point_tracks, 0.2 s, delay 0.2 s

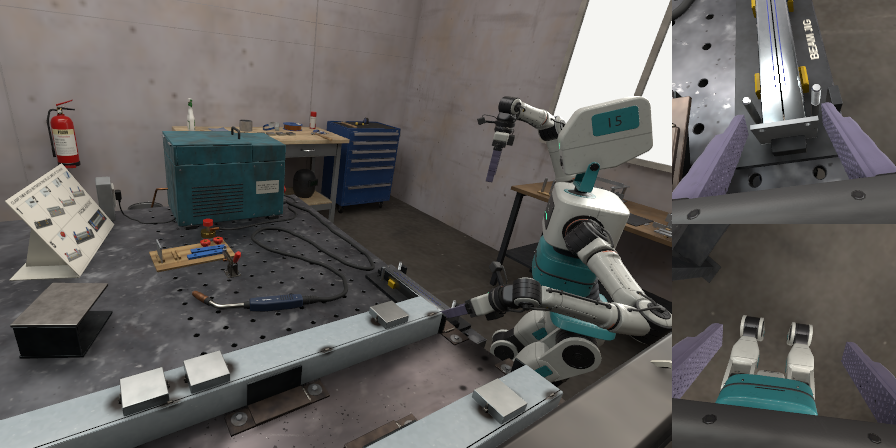R 601 -189 1460, -10 92 39, 44 -31 84, 128. L 355 264 1140, -44 37 82, 85 -12 51, 80. Base. Camera 719, 10 -92 -39
0: (498.6, 143.0, 1.414)
1: (488.6, 178.0, 1.398)
2: (492.0, 170.3, 1.523)
10: (482.8, 302.8, 1.041)
11: (463.9, 306.6, 1.165)
12: (440.9, 314.4, 1.115)
base: (0.000, 0.000, 0.000)

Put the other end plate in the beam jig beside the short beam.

10: (485.5, 293.9, 1.030)
11: (466.1, 298.7, 1.154)
12: (443.0, 306.2, 1.104)
